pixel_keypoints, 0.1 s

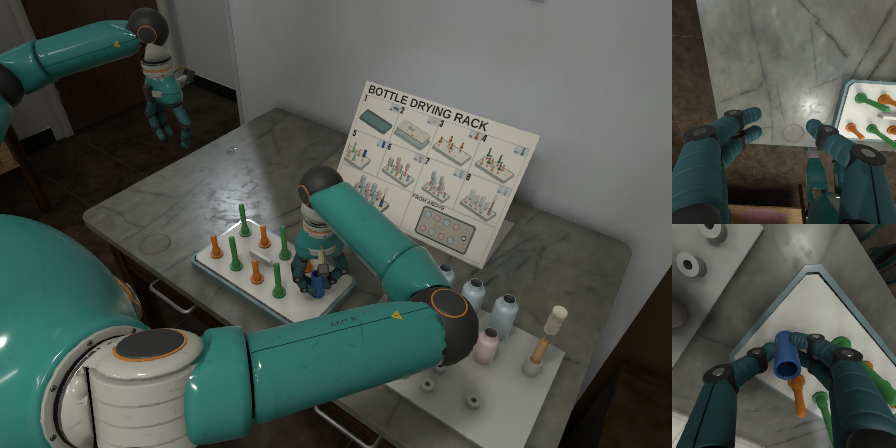R -33 115 915, -4 74 67, -99 7 -14, 13, tips 0 -15 145, 12 14 146, -12 16 147. L -357 -193 1045, -2 75 66, 81 40 -43, 49, tips 0 33 145, 12 -33 146, -12 -33 147. Base. Camera 1508, 1 -75 -66

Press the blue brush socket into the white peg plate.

R484528508487593506478594508t500522490i500483493m500482492 L327293501350377499328360502t500500500i500500500m500500500 B500500500
